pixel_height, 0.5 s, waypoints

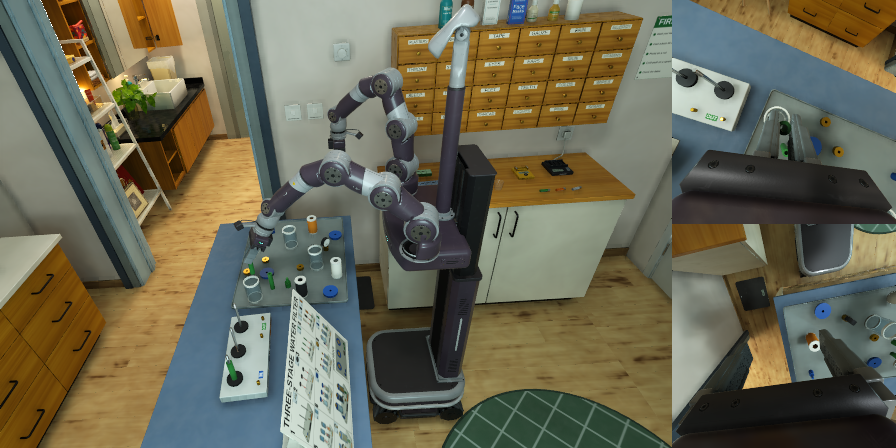R -32 811 1555, 0 100 0, 2 0 -100, 94. L -369 911 1069, -51 85 -13, -25 0 97, 17. Base. Camera 1111, -4 59 81, 100 6 0

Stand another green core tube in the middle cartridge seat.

R339163301500500500500 L230288240499464500493 B500500500
